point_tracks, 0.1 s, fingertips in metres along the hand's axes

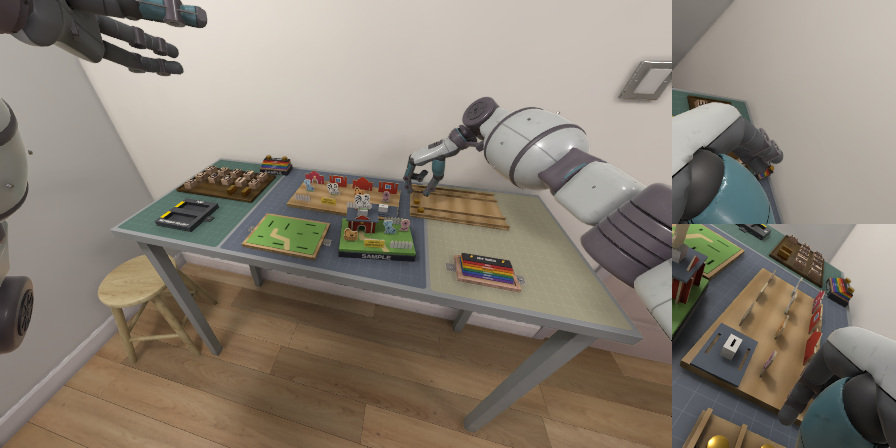R 265 -111 789, -4 80 60, -94 -23 25, 15, tips 21 33 154, 23 83 155, 9 54 93. L -227 -266 355, 72 -25 65, 69 13 -71, 119, tips 21 14 152, 30 -130 154, 6 -130 154. Base. Camera 455, 0 -79 -62
0: (427.3, 152.0, 0.717)
1: (423.2, 189.4, 0.785)
2: (412.0, 187.3, 0.794)
3 thumb: (0.021, 0.033, 0.154)
4 index: (0.023, 0.083, 0.155)
5 middle: (0.009, 0.054, 0.093)
10: (55.8, 11.9, 0.276)
11: (190.5, 15.7, 0.305)
12: (167.1, 54.9, 0.404)
13 thumb: (0.021, 0.014, 0.152)
14 index: (0.030, -0.130, 0.154)
15 middle: (0.006, -0.130, 0.154)
base: (0.000, 0.000, 0.000)

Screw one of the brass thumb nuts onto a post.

0: (425.5, 153.4, 0.721)
1: (422.4, 189.9, 0.791)
2: (411.3, 188.5, 0.798)
5 middle: (0.009, 0.054, 0.092)
10: (55.3, 11.5, 0.276)
11: (190.2, 15.3, 0.305)
12: (167.0, 54.6, 0.403)
